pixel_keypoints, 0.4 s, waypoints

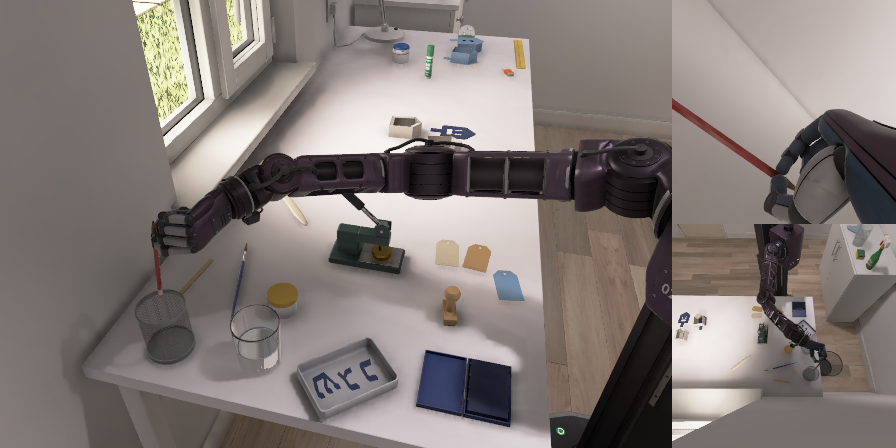R -264 13 764, -100 3 -2, 4 72 -69, 0, tips 15 28 91, 17 41 91, 6 37 52, -9 36 47, -19 35 42. Camera 737, -1 -80 -60

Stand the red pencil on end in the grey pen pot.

R401553546321544542319563539t501508497i502490492m500500500r500500500l500500500
